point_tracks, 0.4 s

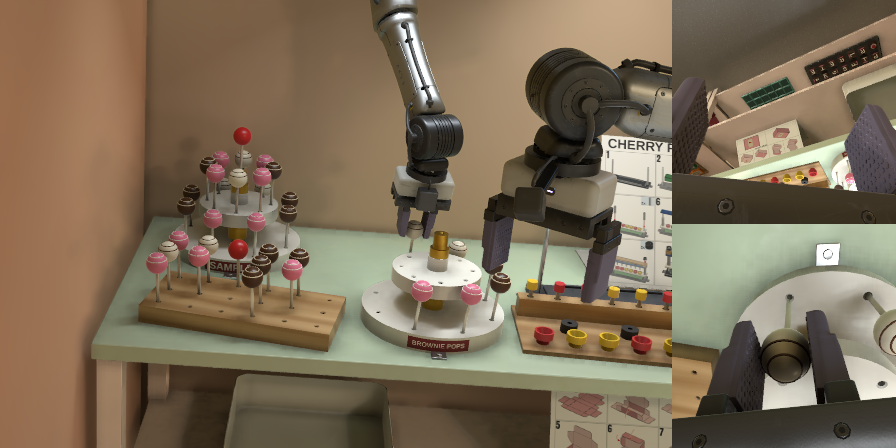R 135 4 1750, -16 86 49, 98 9 17, 31. L 201 44 973, -8 94 34, -80 -27 54, 94. Base. Camera 724, 8 -94 -34
0: (426.9, 164.2, 1.692)
1: (398.5, 224.3, 1.746)
2: (426.9, 226.8, 1.755)
10: (562.9, 148.5, 0.932)
11: (491.3, 251.5, 1.004)
12: (598.8, 285.8, 0.942)
base: (0.000, 0.000, 0.000)

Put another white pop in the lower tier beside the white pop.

0: (426.1, 167.8, 1.694)
1: (398.0, 227.8, 1.748)
2: (426.1, 230.1, 1.757)
10: (562.5, 148.5, 0.932)
11: (490.9, 251.4, 1.004)
12: (598.4, 285.9, 0.942)
